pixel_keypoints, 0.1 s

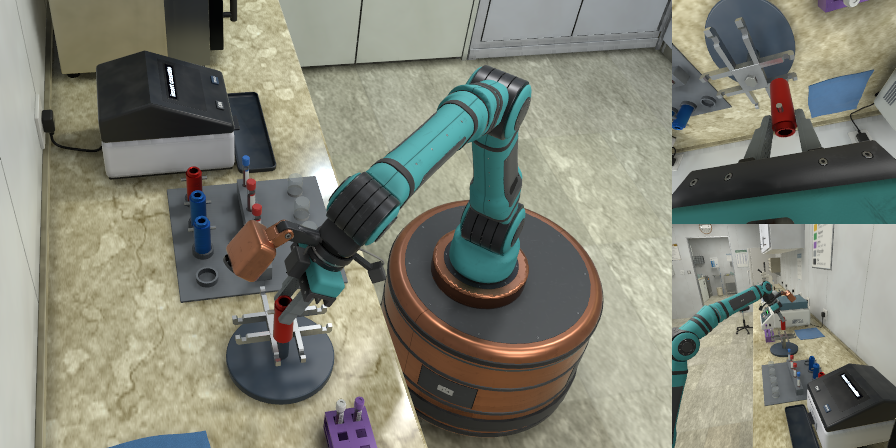R -79 128 1316, -52 67 52, 22 70 -68, 31. Camera 1225, 8 -71 -70

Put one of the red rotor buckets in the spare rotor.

R495569498454628496459658500
